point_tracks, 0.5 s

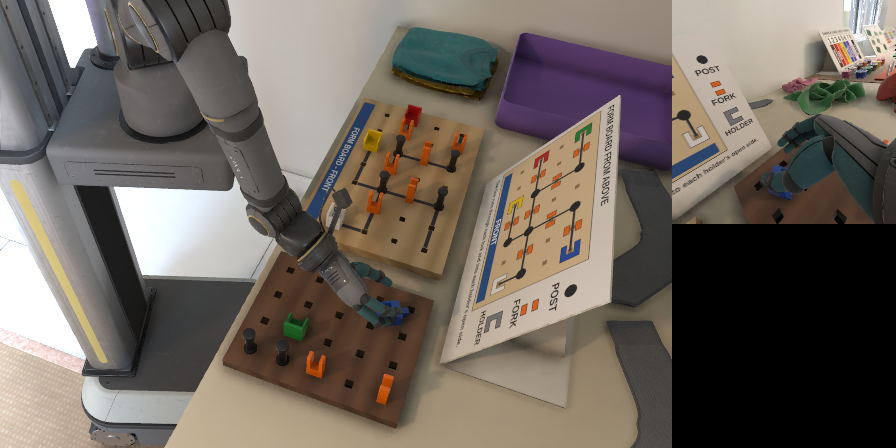R 80 109 877, 76 28 58, 17 78 -60, 40, tips 13 13 104, 18 66 105, 3 66 105. Base. Camera 1573, 6 -65 -76
0: (326.9, 277.2, 0.808)
1: (384.4, 279.1, 0.895)
2: (393.3, 313.1, 0.859)
3: (0.013, 0.013, 0.104)
4: (0.018, 0.066, 0.105)
5: (0.003, 0.066, 0.105)
base: (0.000, 0.000, 0.000)

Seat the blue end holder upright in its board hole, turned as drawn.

0: (326.2, 282.9, 0.819)
1: (383.1, 284.3, 0.907)
2: (391.7, 318.1, 0.871)
